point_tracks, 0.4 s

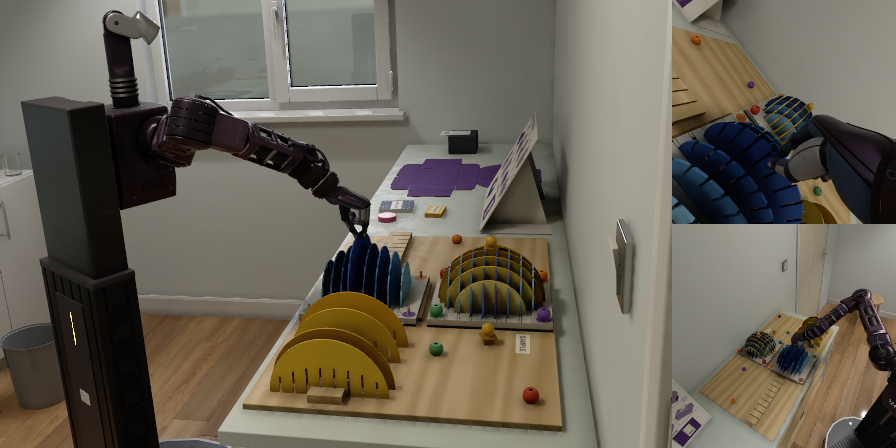R 49 22 1659, 15 96 22, 99 -14 -7, 0, tips 20 34 104, 16 45 105, 5 33 54, -8 32 49, -18 32 46. Base. Camera 683, -6 -95 -30
0: (349.8, 178.3, 1.633)
1: (353.5, 234.2, 1.660)
2: (362.8, 232.9, 1.658)
3: (0.020, 0.034, 0.104)
4: (0.016, 0.045, 0.105)
5: (0.005, 0.033, 0.054)
6: (-0.008, 0.032, 0.049)
7: (-0.018, 0.032, 0.046)
base: (0.000, 0.000, 0.000)

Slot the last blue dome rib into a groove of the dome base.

0: (350.9, 180.8, 1.631)
1: (353.2, 236.4, 1.661)
2: (362.6, 235.2, 1.660)
3: (0.018, 0.042, 0.101)
4: (0.016, 0.034, 0.100)
